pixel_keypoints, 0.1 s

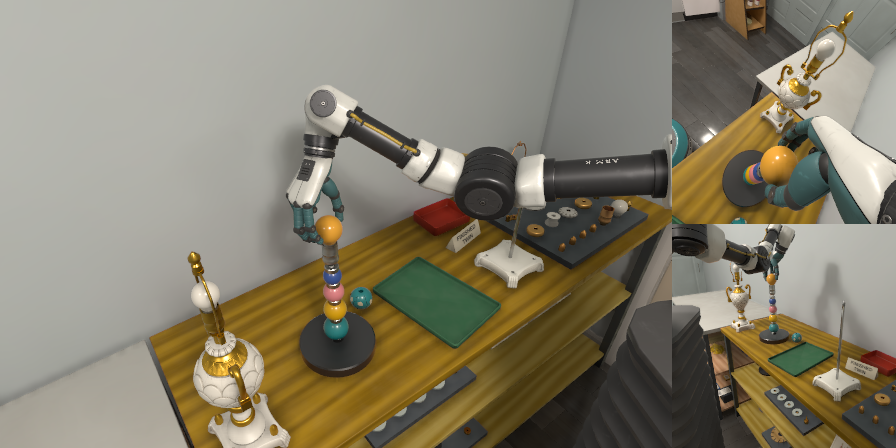R -18 6 867, 30 77 56, -64 60 -48, 52, tips 15 12 125, 24 80 126, 6 79 126, -10 40 66, -21 39 60. Base. Camera 855, -6 -81 -58

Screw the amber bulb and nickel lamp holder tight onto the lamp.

R469425504500492493480515507t500517498i499494499m500494498r500500497l500500497 B500500500
